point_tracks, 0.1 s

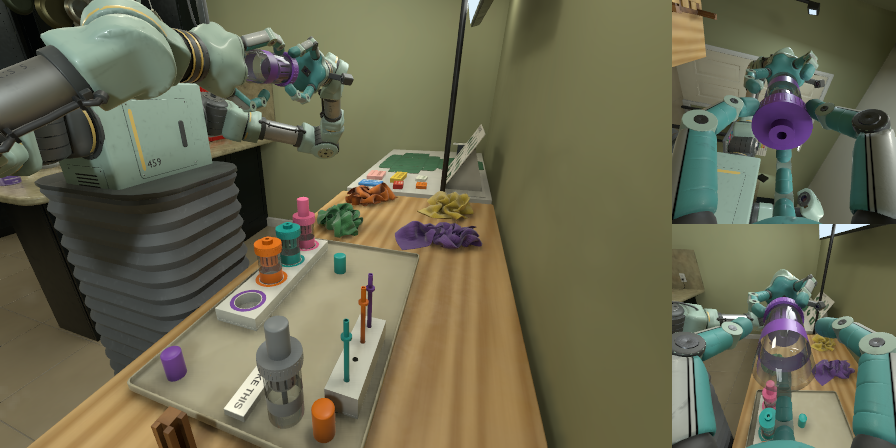R -131 -270 533, 37 -36 85, 83 54 -13, 71, tips 0 -44 146, 37 22 146, -38 22 146. L -100 -300 602, -37 37 -85, 61 -59 -53, 53, tips 0 32 145, 31 -18 146, -30 -18 146. Base. Camera 431, -2 -92 -39
0: (208.0, 59.4, 0.430)
1: (237.4, 52.8, 0.538)
2: (279.9, 78.2, 0.527)
3: (0.000, -0.044, 0.146)
4: (0.037, 0.022, 0.146)
5: (-0.038, 0.022, 0.146)
10: (310.6, 70.3, 0.704)
11: (293.6, 51.1, 0.582)
12: (273.8, 83.2, 0.621)
13: (0.000, 0.032, 0.145)
14: (0.031, -0.018, 0.146)
15: (-0.030, -0.018, 0.146)
base: (0.000, 0.000, 0.000)

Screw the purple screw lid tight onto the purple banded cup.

0: (209.0, 59.7, 0.431)
1: (242.8, 55.8, 0.538)
2: (275.8, 75.4, 0.528)
3: (0.000, -0.032, 0.146)
4: (0.027, 0.016, 0.146)
5: (-0.028, 0.016, 0.146)
10: (310.6, 70.3, 0.704)
11: (291.5, 54.5, 0.586)
12: (275.8, 79.9, 0.617)
13: (0.000, 0.013, 0.138)
14: (-0.001, -0.004, 0.131)
15: (0.000, -0.003, 0.131)
